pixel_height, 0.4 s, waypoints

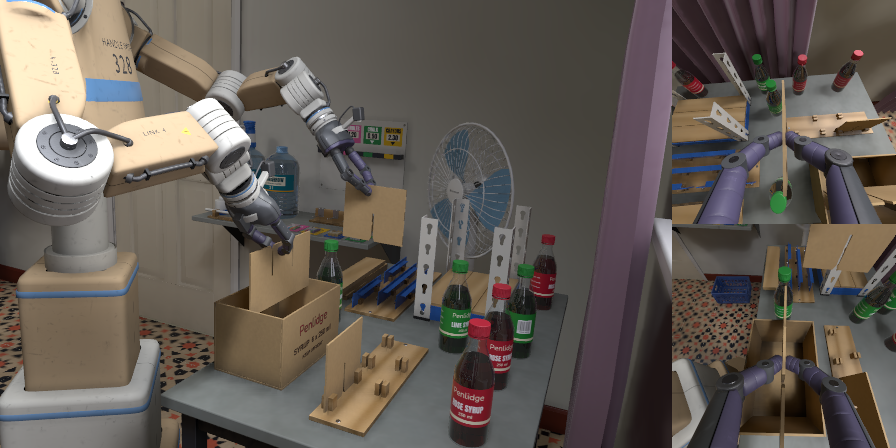R -90 259 934, 31 74 60, 89 -1 -46, 0, tips 0 -7 145, 0 6 146. L 70 168 1070, 59 75 -31, -48 1 -88, 0, tips 0 7 145, 0 -6 146. Base. Camera 471, 1 22 98, 100 -5 0

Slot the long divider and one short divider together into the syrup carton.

R276277158500500500500t500523487i500467478 L367188303t500477486i500533478 B500500500
